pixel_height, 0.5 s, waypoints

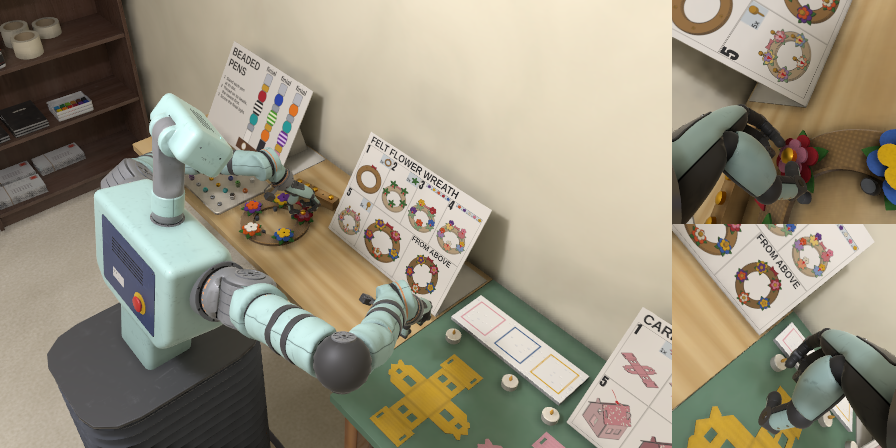R 173 1141 938, 1 100 1, 70 -1 72, 21, tips 13 16 91, 14 63 91, 5 37 62. L -94 1224 1423, 0 100 0, -99 0 -17, 12, tips 14 -22 91, 14 -57 91, 5 -36 62. Base. Camera 1253, 0 66 75, 100 0 0

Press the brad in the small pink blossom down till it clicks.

R414327112500500500499t500500500i500500500m500500500 L303212029500500500495t500499500i501509500m500500500 B500500500
